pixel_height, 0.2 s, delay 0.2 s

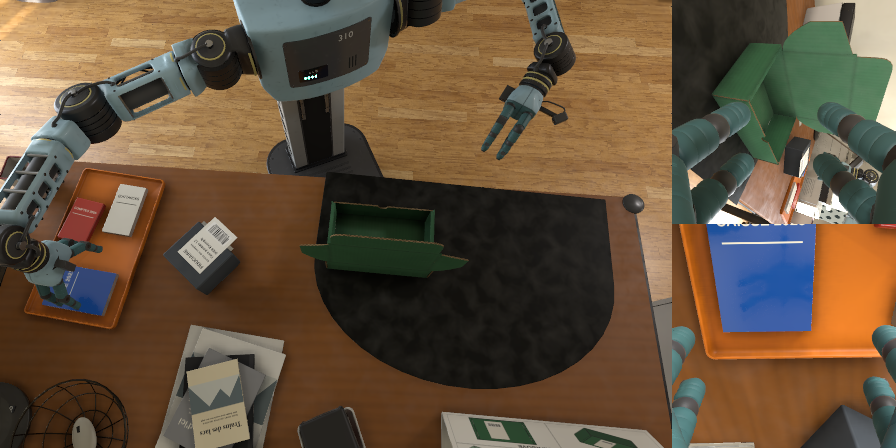R -561 859 202, 0 100 0, 18 0 98, 106, tips 19 -61 131, 19 61 131, -19 61 131, -19 -61 131. L 326 789 460, -52 38 -76, -21 -93 -31, 39, tips 19 28 131, 19 -28 131, -19 -28 131, -19 28 131. Base. Camera 980, -2 94 34, 100 2 0

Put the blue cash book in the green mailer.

R079277106500500500501t500501500i500500500m500500500r500501500 L495146191500500500500t500500499i500500500m500500500r500500500 B500500500
